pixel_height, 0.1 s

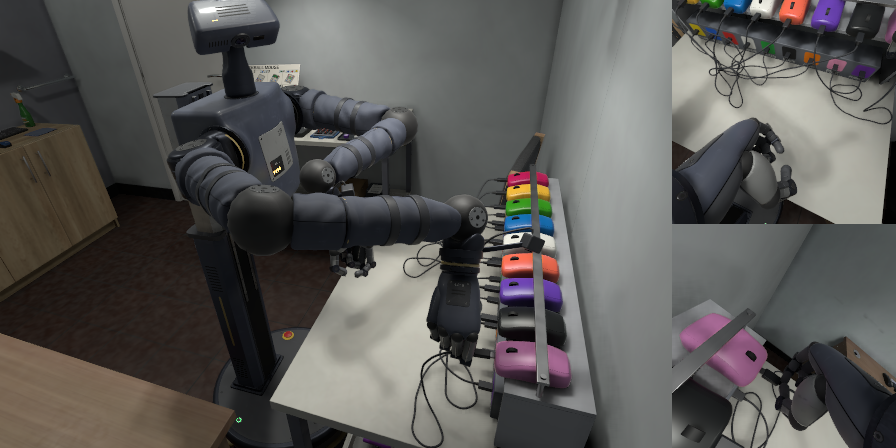R 164 536 459, 6 100 3, -32 5 -94, 0, tips 17 39 107, 19 52 109, 7 45 63, -10 43 55, -22 42 51. L -17 541 681, -24 83 -51, -83 -44 -34, 10, tips 17 -30 107, 18 -65 108, 6 -44 74, -10 -40 66, -21 -39 59. Base. Camera 672, -4 51 86, 100 8 0

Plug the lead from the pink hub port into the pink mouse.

R463353136500500500501t502511494i502489493m500500500r500500500l501500500 L348277130500500500501t500501500i500500500m500500500r500500500l500500499 B500500500
